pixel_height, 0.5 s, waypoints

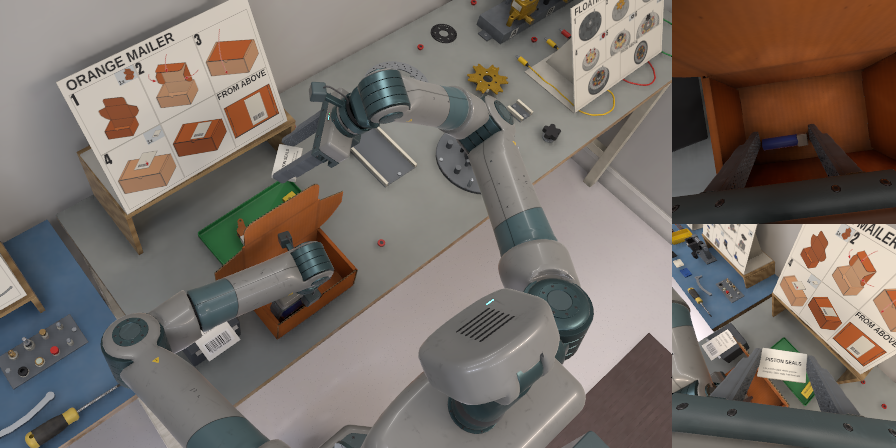R -4 985 727, -58 81 9, 15 0 99, 72. L 21 1340 595, -11 98 13, 77 0 64, 78. Base. Camera 1360, 8 86 51, 100 -9 0

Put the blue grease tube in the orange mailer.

R285158376500503500490 L293290099501501500500 B500500500
